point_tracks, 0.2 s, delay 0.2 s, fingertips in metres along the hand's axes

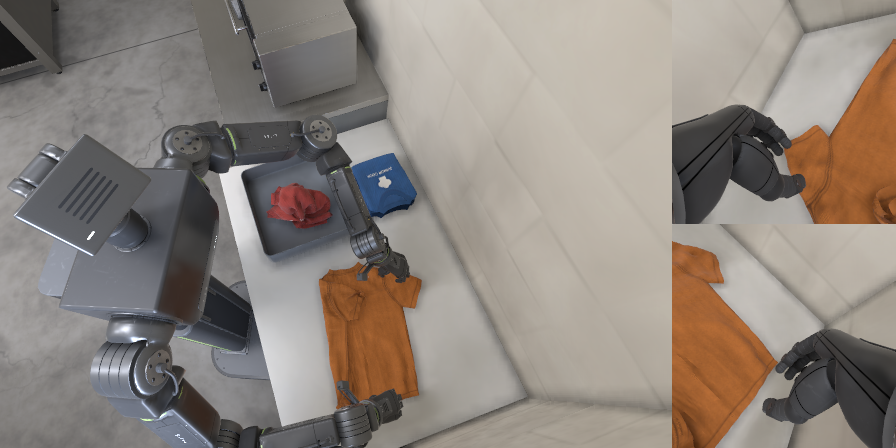R 113 448 949, -5 40 91, 95 -27 18, 31, tips 12 17 105, 18 61 106, 3 61 105, -10 62 102, -23 63 92. L 157 153 1076, -7 42 91, -97 -23 3, 32, tips 13 -17 104, 18 -62 105, 3 -62 105, -10 -62 103, -23 -64 92. Base. Camera 1208, -5 -40 -92
0: (388.0, 399.8, 0.839)
1: (370.0, 401.9, 0.944)
2: (388.5, 394.8, 0.953)
3 thumb: (0.012, 0.017, 0.105)
4 index: (0.018, 0.061, 0.106)
5 middle: (0.003, 0.061, 0.105)
6 ring: (-0.010, 0.062, 0.102)
7 little: (-0.023, 0.063, 0.092)
10: (398.7, 262.6, 0.967)
11: (380.6, 273.7, 1.077)
12: (398.1, 277.9, 1.075)
13 thumb: (0.013, -0.017, 0.104)
14 index: (0.018, -0.062, 0.105)
15 middle: (0.003, -0.062, 0.105)
16 ring: (-0.010, -0.062, 0.103)
17 little: (-0.023, -0.064, 0.092)
base: (0.000, 0.000, 0.000)

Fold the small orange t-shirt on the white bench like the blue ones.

0: (418.6, 393.9, 0.812)
1: (400.7, 395.5, 0.920)
2: (420.5, 389.9, 0.923)
3 thumb: (0.013, 0.017, 0.105)
5 middle: (0.003, 0.062, 0.105)
7 little: (-0.023, 0.064, 0.092)
10: (424.8, 250.6, 0.944)
11: (407.7, 263.9, 1.056)
12: (426.1, 265.1, 1.052)
13 thumb: (0.013, -0.016, 0.105)
15 middle: (0.003, -0.061, 0.105)
16 ring: (-0.011, -0.063, 0.103)
17 little: (-0.023, -0.064, 0.091)
